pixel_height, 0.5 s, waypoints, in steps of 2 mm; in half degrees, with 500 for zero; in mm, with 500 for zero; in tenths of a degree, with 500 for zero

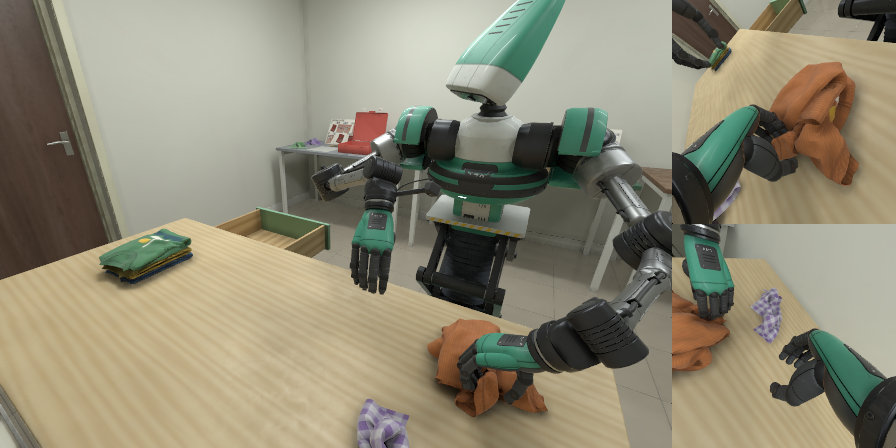R 87 339 529, 0 100 0, -22 0 -98, 39, tips 15 20 124, 21 74 125, 4 74 125, -12 74 122, -28 77 109. L 270 464 389, 0 100 0, 68 0 -74, 38, tips 15 -20 124, 21 -73 125, 4 -73 125, -13 -74 122, -28 -76 109. Base. Camera 1286, 0 38 92, 100 1 0

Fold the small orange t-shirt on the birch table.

R379279473500500500501t501500500i500500500m500500500r500500500l500500500 L492386409500500500494t501493499i500502500m500501500r500505500l500505500 B500500500
